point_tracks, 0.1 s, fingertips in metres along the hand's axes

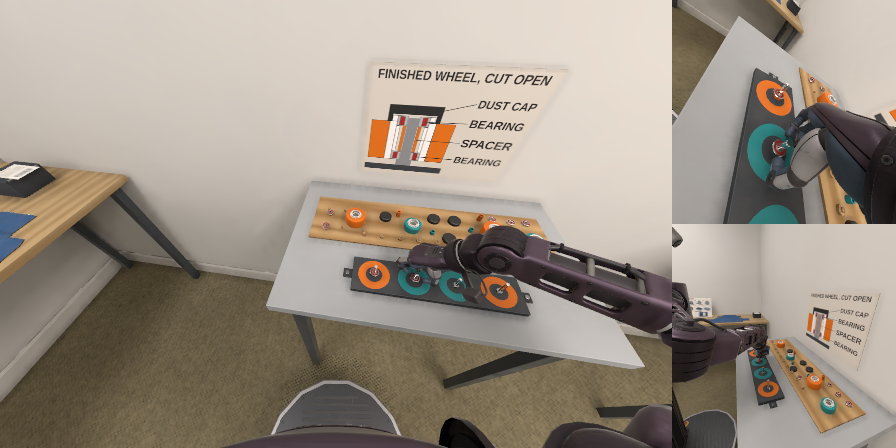R 186 125 530, 0 66 75, -82 -43 38, 20, tips 14 16 91, 14 61 92, 6 37 58, -8 33 51, -18 33 46. Base. Camera 1362, 0 -66 -75
0: (429.8, 246.1, 0.440)
1: (421.9, 280.3, 0.522)
2: (405.7, 271.4, 0.538)
3 thumb: (0.014, 0.016, 0.091)
4 index: (0.014, 0.061, 0.092)
5 middle: (0.006, 0.037, 0.058)
6 ring: (-0.008, 0.033, 0.051)
7 little: (-0.018, 0.033, 0.046)
base: (0.000, 0.000, 0.000)

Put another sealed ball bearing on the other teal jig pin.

0: (431.2, 243.3, 0.434)
1: (423.0, 278.4, 0.516)
2: (406.5, 269.4, 0.532)
3 thumb: (0.013, 0.016, 0.091)
4 index: (0.014, 0.062, 0.092)
5 middle: (0.006, 0.037, 0.062)
6 ring: (-0.008, 0.034, 0.053)
7 little: (-0.017, 0.032, 0.049)
